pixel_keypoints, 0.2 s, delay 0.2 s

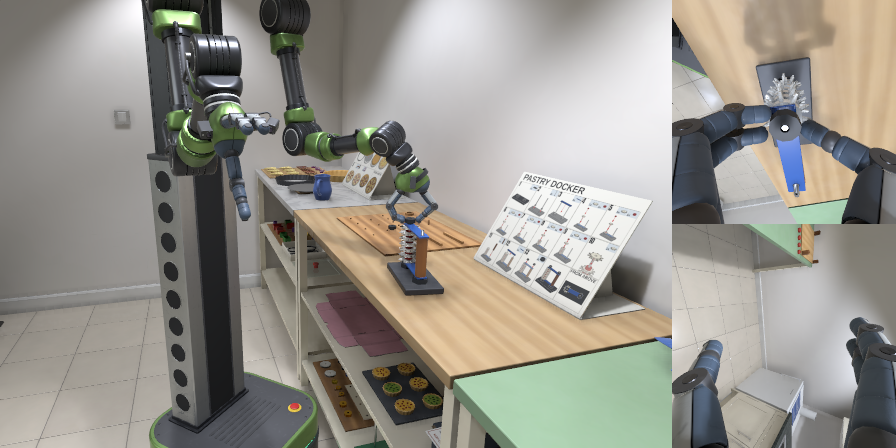R -126 -76 679, 40 65 -65, 21 -75 -62, 126, tips 0 -75 146, 12 74 147, -12 74 147. L 201 -4 1285, -2 97 26, 99 5 -10, 28, tips 0 24 130, 12 -20 131, -12 -22 131. Base. Camera 482, 1 -96 -26

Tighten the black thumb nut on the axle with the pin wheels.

R392356499408478500418354499i500500500m500500500 L575431499578493518568500480t500500500i500498500m500500500 B500500500
